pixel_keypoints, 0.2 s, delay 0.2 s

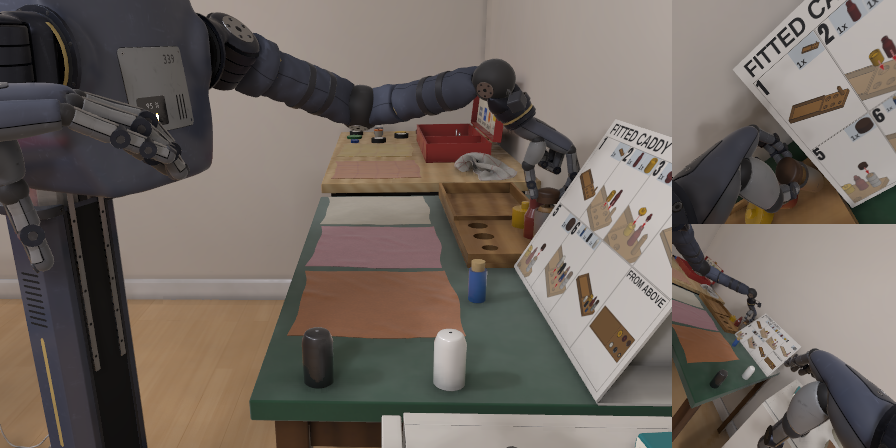R -179 -12 461, 46 75 48, 74 -62 26, 96, tips 15 -12 123, 21 106 124, 4 106 125, -13 107 122, -28 104 102. L 380 -58 1065, 3 95 30, -100 1 7, 32, tips 16 -22 124, 24 -69 126, 6 -69 125, -10 -43 56, -22 -41 51. Base. Camera 1150, -3 -96 -29

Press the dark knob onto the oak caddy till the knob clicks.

R157274500 L716354501700454501721453502t505461484i497521493m500519492r500500500l500500501 B500500500
